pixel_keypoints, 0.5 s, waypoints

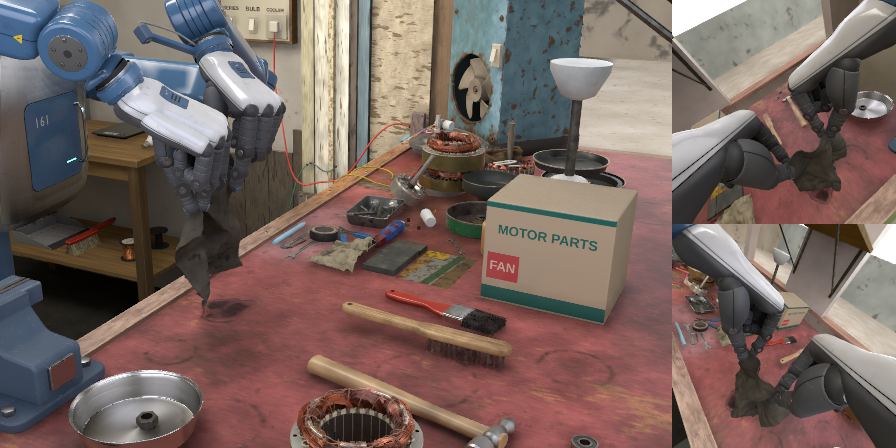R -201 -34 1149, 0 86 51, 100 -3 5, 0, tips 19 58 177, 26 74 179, 9 64 89, -14 61 80, -31 59 72. L -165 -74 1248, -11 97 20, -80 -21 56, 0, tips 23 -61 177, 25 -80 180, 9 -64 89, -15 -61 79, -31 -59 72. Camera 1452, 0 -94 -34

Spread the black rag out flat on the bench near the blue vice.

R354349500t505528489i503471487m500500500r500500500l501500501 L401314501389427501398430501t501473489i503528488m500500500r500500500l501500500
